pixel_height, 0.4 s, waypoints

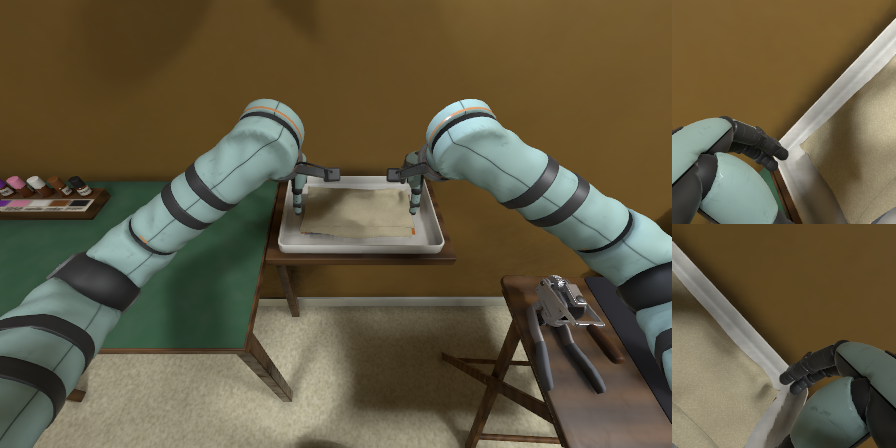R 140 356 383, 0 100 1, 0 -1 100, 70, tips 13 -2 105, 18 81 106, 4 81 105. L -70 355 382, 0 100 1, 1 1 -100, 71, tips 13 3 105, 18 -80 105, 3 -81 106. Base. Head 0 34. Camera 471, 0 76 65, 100 0 0

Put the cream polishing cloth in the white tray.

R412209126499500500501t500499500i500499500m500500500 L287209127499500500500t500500500i500501500m500500500 B500500500
